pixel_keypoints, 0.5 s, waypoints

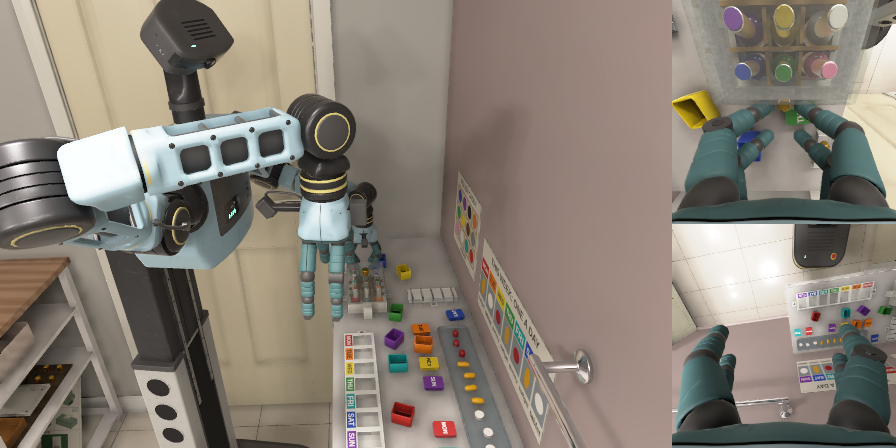R -8 79 659, 5 88 47, 15 -47 87, 112, tips 19 -66 131, 19 66 131, -19 66 131, -19 -66 131. L 86 117 1435, 5 88 47, -100 4 4, 23, tips 19 20 131, 19 -20 131, -19 -20 131, -19 20 131. Base. Camera 831, -5 -88 -46

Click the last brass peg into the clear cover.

R488467500i500500500m500500500r500500500 L521492511514542516530545505t500501500i500499500m500499500r500501500 B500500500
